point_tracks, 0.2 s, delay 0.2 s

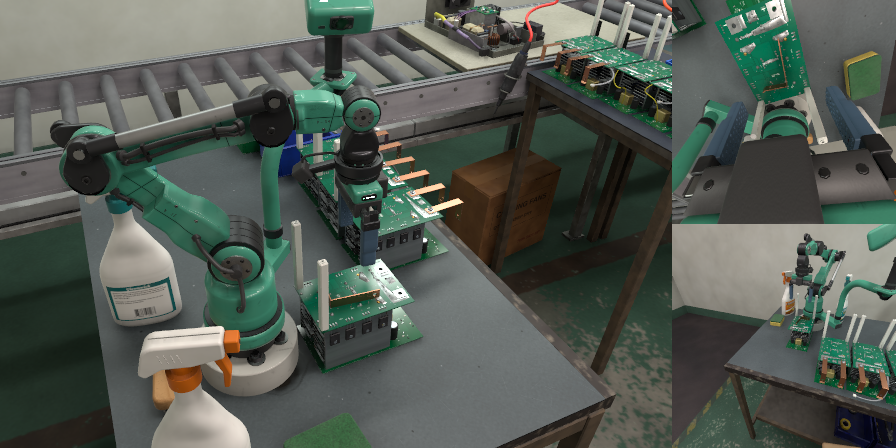R 26 15 751, 0 80 60, 30 57 -76, 76. Camera 673, 0 -80 -60
0: (357.6, 154.0, 0.679)
1: (343.8, 214.0, 0.787)
2: (368.1, 257.6, 0.714)

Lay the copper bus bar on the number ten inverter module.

done
